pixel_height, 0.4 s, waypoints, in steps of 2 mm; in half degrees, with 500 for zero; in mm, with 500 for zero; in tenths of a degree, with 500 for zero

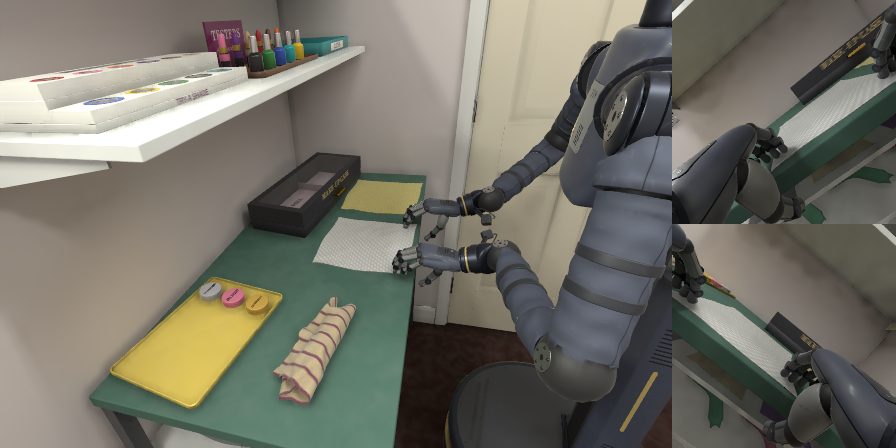R 213 570 924, -57 82 8, -81 -58 11, 62, tips 15 8 124, 21 86 125, 4 86 125, -13 86 122, -28 88 109. L 156 570 721, -54 82 20, 77 58 -28, 63, tips 15 -8 124, 21 -85 125, 4 -86 126, -13 -85 121, -26 -84 111. Base. Camera 1021, -3 50 87, 100 6 0

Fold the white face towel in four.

R417230225500500500499t500500500i501500500m500499500r500500500l500500500 L410273225500500499499t500500500i500501501m500502499r500500500l499496498 B500500500
